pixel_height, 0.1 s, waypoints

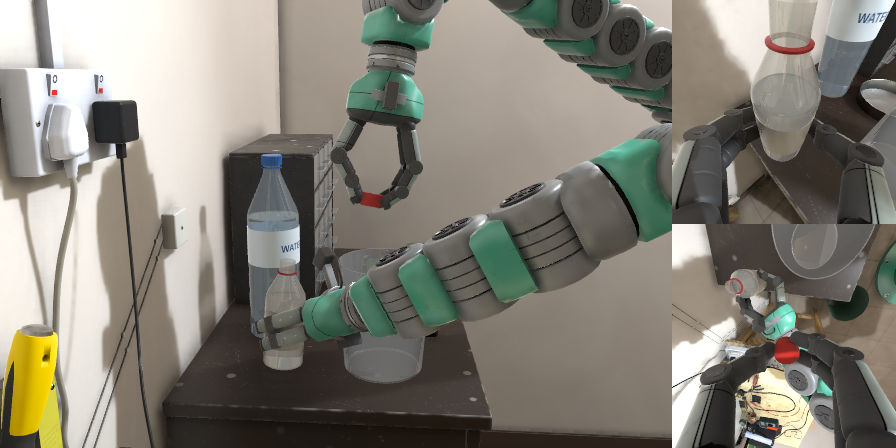R 43 139 737, -15 98 -16, 98 17 6, 16, tips 0 -17 145, 12 15 146, -12 19 146. L -66 334 774, -62 46 63, 74 7 67, 47, tips 0 32 145, 12 -32 146, -12 -32 146. Camera 435, 0 23 97, 100 0 0

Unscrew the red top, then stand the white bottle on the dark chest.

R370192297500501500484t500518492i500487495m500483493 L260340069504500497486t500472490i500522494m500523493
